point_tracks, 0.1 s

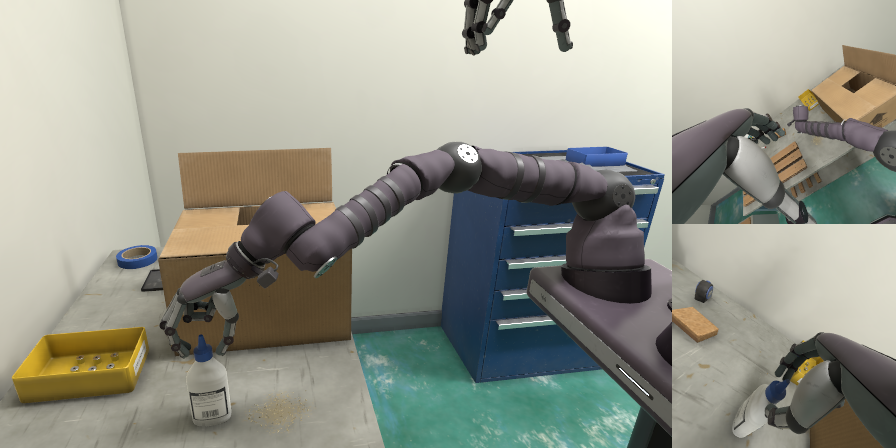R -217 201 722, -14 95 29, -98 -8 -19, 40, tips 15 14 140, 24 69 141, 6 69 141, -9 32 70, -22 32 63. L 249 -244 597, 0 92 38, 99 -6 13, 114, tips 15 24 137, 21 -109 141, 4 -109 141, -13 -110 136, -28 -111 118. Camera 612, 0 -92 -38
0: (206.1, 279.4, 0.687)
1: (221.0, 346.6, 0.728)
2: (183.2, 345.6, 0.717)
3: (0.015, 0.014, 0.140)
4: (0.024, 0.069, 0.141)
5: (0.006, 0.069, 0.141)
6: (-0.009, 0.032, 0.070)
7: (-0.022, 0.032, 0.063)
10: (534.0, -61.4, 0.551)
11: (564.9, 42.2, 0.606)
12: (472.0, 42.6, 0.588)
13: (0.015, 0.024, 0.137)
14: (0.021, -0.109, 0.141)
15: (0.004, -0.109, 0.141)
16: (-0.013, -0.110, 0.136)
17: (-0.028, -0.111, 0.118)

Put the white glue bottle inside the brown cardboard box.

0: (206.1, 279.3, 0.687)
1: (218.5, 346.5, 0.727)
2: (185.7, 345.6, 0.717)
3: (0.015, 0.019, 0.140)
4: (0.024, 0.063, 0.141)
5: (0.006, 0.064, 0.141)
10: (534.1, -61.4, 0.551)
11: (564.8, 42.2, 0.606)
12: (472.0, 42.6, 0.588)
